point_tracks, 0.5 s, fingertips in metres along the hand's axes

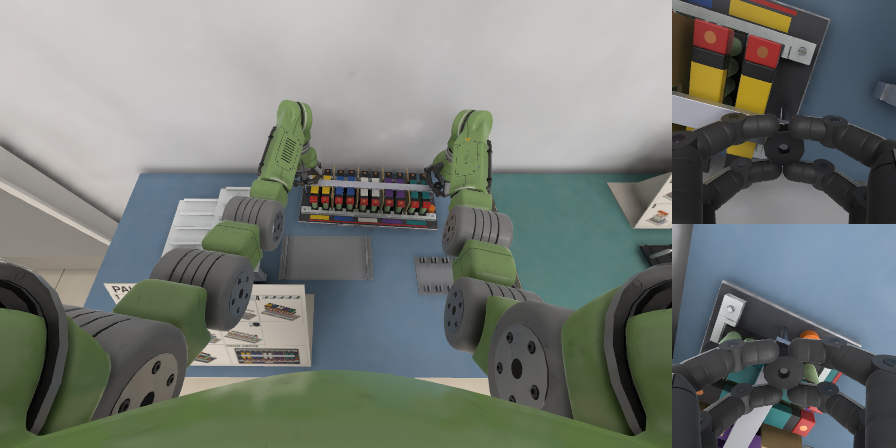R 329 -118 877, 0 46 89, 39 82 -42, 6, tips 19 -11 129, 18 11 130, -18 10 129, -18 -9 130. L -102 -143 891, 1 47 88, -98 17 -8, 6, tips 19 10 129, 18 -11 131, -18 -9 130, -18 7 129. Base. Head 0 62. Camera 822, 0 -47 -88
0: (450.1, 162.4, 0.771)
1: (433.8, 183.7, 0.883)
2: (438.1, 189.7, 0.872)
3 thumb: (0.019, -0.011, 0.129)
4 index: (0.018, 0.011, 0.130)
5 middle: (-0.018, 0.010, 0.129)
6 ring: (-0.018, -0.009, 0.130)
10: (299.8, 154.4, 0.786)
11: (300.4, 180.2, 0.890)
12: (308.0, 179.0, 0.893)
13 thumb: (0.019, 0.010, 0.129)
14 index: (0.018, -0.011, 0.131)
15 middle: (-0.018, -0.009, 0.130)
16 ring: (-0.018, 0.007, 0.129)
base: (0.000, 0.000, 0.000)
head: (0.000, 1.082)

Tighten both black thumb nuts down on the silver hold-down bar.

0: (449.8, 162.4, 0.770)
1: (437.1, 184.6, 0.880)
2: (434.5, 188.8, 0.873)
3 thumb: (0.019, -0.008, 0.127)
4 index: (0.018, 0.002, 0.124)
5 middle: (-0.018, 0.003, 0.125)
6 ring: (-0.018, -0.001, 0.125)
10: (299.8, 154.7, 0.785)
11: (302.0, 178.2, 0.894)
12: (306.0, 181.7, 0.888)
13 thumb: (0.018, 0.010, 0.129)
14 index: (0.018, -0.006, 0.129)
15 middle: (-0.018, -0.006, 0.128)
16 ring: (-0.018, 0.006, 0.129)
head: (0.003, 1.081)
